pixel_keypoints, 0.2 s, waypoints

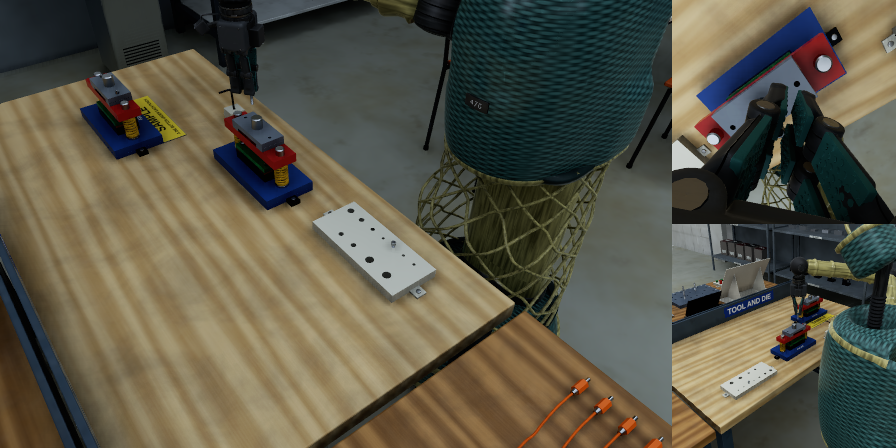R -194 -295 1219, -1 75 66, 26 -64 72, 8. Base. Camera 1632, 1 -74 -67

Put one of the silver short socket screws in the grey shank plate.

R394212518398296519402290515 B500500500
